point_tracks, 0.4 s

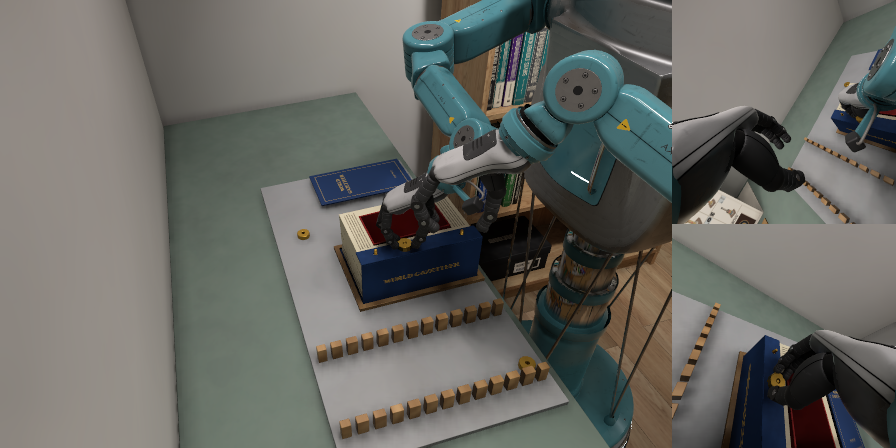R 121 29 928, 5 77 64, -97 -12 23, 19, tips 14 29 124, 24 62 125, 6 63 126. L 157 -4 679, 5 77 64, 99 6 -16, 46, tips 15 -16 124, 24 -77 125, 7 -77 125. Base. Camera 748, -5 -77 -64
0: (405.9, 183.8, 0.852)
1: (415.0, 241.0, 0.924)
2: (392.8, 238.2, 0.932)
3: (0.014, 0.029, 0.124)
4: (0.024, 0.062, 0.125)
5: (0.006, 0.063, 0.126)
10: (467.1, 138.6, 0.602)
11: (483.6, 221.4, 0.674)
12: (431.2, 218.2, 0.684)
13: (0.015, -0.016, 0.124)
14: (0.024, -0.077, 0.125)
15: (0.007, -0.077, 0.125)
base: (0.000, 0.000, 0.000)

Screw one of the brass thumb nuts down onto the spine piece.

0: (405.5, 184.2, 0.852)
1: (416.6, 237.8, 0.931)
2: (390.7, 242.1, 0.926)
3: (0.015, 0.024, 0.124)
4: (0.024, 0.067, 0.125)
5: (0.006, 0.069, 0.126)
10: (466.8, 138.5, 0.603)
11: (483.3, 221.2, 0.674)
12: (431.1, 218.1, 0.685)
13: (0.015, -0.017, 0.124)
